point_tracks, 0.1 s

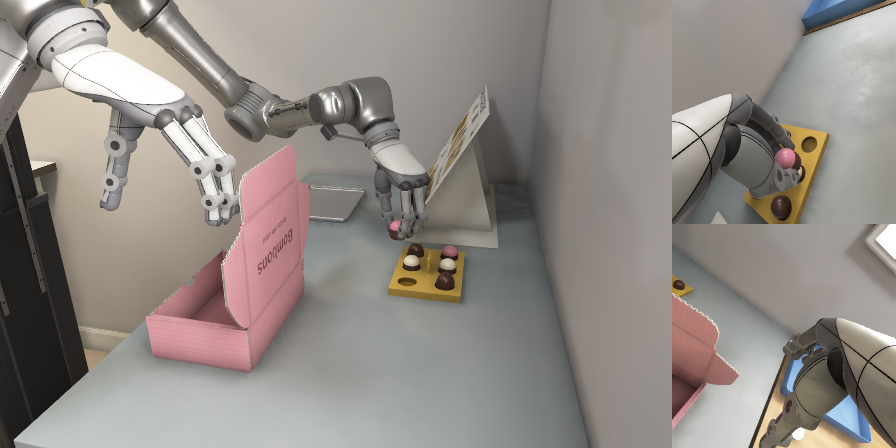R -163 -23 498, 2 93 38, 97 8 -25, 104, tips 9 -10 133, 25 112 135, 7 113 135, -11 113 131. L 107 6 887, 3 93 36, -56 -28 78, 22, tips 15 -32 134, 25 -70 135, 7 -70 135, -11 -47 60. Base. Camera 431, -2 -93 -38
0: (148.8, 70.8, 0.453)
1: (113.0, 194.5, 0.513)
2: (225.6, 203.8, 0.483)
3: (0.009, -0.010, 0.133)
4: (0.025, 0.112, 0.135)
5: (0.007, 0.113, 0.135)
6: (-0.011, 0.113, 0.131)
10: (397.8, 158.4, 0.845)
11: (389.1, 222.9, 0.904)
12: (405.0, 229.7, 0.871)
13: (0.015, -0.032, 0.134)
14: (0.025, -0.070, 0.135)
15: (0.007, -0.070, 0.135)
16: (-0.011, -0.047, 0.060)
base: (0.000, 0.000, 0.000)

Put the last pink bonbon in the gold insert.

0: (148.5, 70.9, 0.453)
1: (112.7, 194.5, 0.513)
2: (225.4, 203.8, 0.483)
10: (405.5, 172.5, 0.811)
11: (399.3, 240.0, 0.864)
12: (410.1, 244.8, 0.843)
13: (0.016, -0.044, 0.131)
14: (0.025, -0.064, 0.134)
15: (0.007, -0.065, 0.134)
